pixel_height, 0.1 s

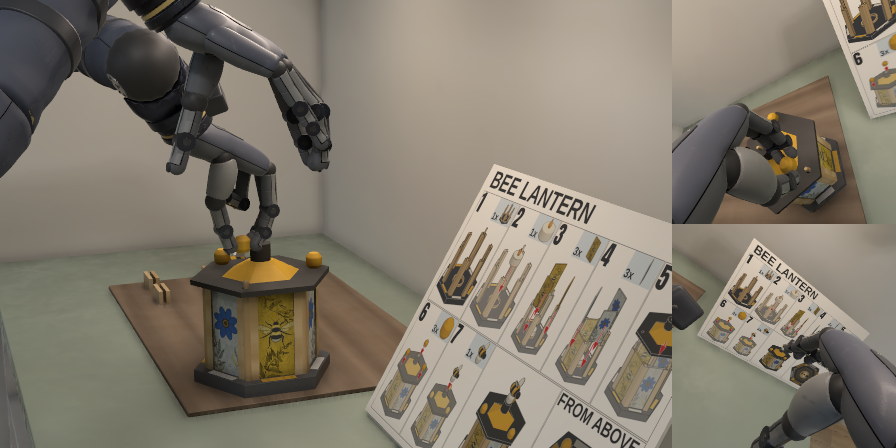R -79 157 954, 0 100 0, 97 0 26, 96, tips 15 -12 123, 21 106 124, 4 106 125, -13 107 122, -28 104 102. L -105 286 1190, -1 100 0, -79 0 -62, 12, tips 14 -32 124, 24 -58 125, 6 -60 125, -11 -43 56, -22 -41 51. Camera 470, 0 22 98, 100 1 0

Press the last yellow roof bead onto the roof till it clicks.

R245156314 L242250171499501499488t501493498i500502499m499504499r500500501l500500501
